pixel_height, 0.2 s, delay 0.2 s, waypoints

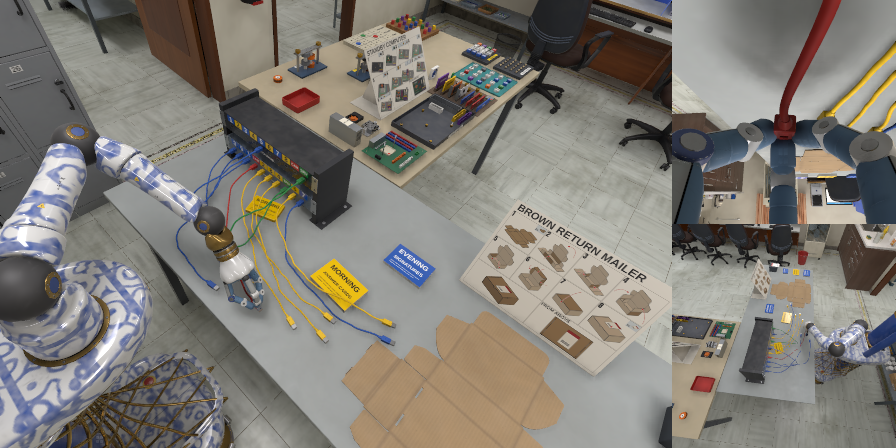R -143 887 449, 44 77 -46, 89 -33 31, 6, tips 0 -14 145, 11 8 145, -5 2 145. Base. Camera 944, 6 77 64, 100 -8 0

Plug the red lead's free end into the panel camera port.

R255296073499489500494t500509495i489490493m510494493 B500500500
